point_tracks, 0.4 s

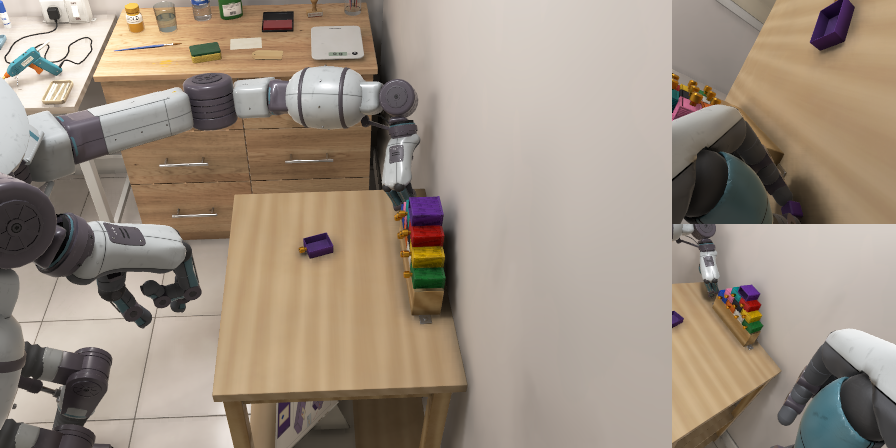R -219 104 799, 1 72 69, 89 -32 33, 11, tips 22 36 153, 23 80 155, 8 54 93. L 173 -38 1502, 37 74 56, 28 -67 69, 1, tips 21 -42 153, 24 -74 155, 9 -54 86. Base. Camera 1834, -1 -72 -69
0: (137.6, 238.2, 0.717)
1: (146.6, 311.1, 0.794)
2: (171.0, 302.0, 0.805)
3: (0.022, 0.036, 0.153)
4: (0.023, 0.080, 0.155)
5: (0.008, 0.054, 0.093)
10: (392.6, 166.2, 1.435)
11: (409.8, 203.8, 1.510)
12: (408.0, 209.7, 1.495)
13: (0.021, -0.042, 0.153)
14: (0.024, -0.074, 0.155)
15: (0.009, -0.054, 0.086)
base: (0.000, 0.000, 0.000)

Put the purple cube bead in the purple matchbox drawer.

0: (137.5, 238.2, 0.717)
1: (146.6, 311.0, 0.794)
2: (170.9, 302.0, 0.805)
3: (0.021, 0.035, 0.153)
10: (387.8, 152.3, 1.400)
11: (405.2, 192.1, 1.474)
12: (403.3, 197.6, 1.460)
13: (0.022, -0.048, 0.151)
14: (0.025, -0.068, 0.153)
15: (0.009, -0.054, 0.082)
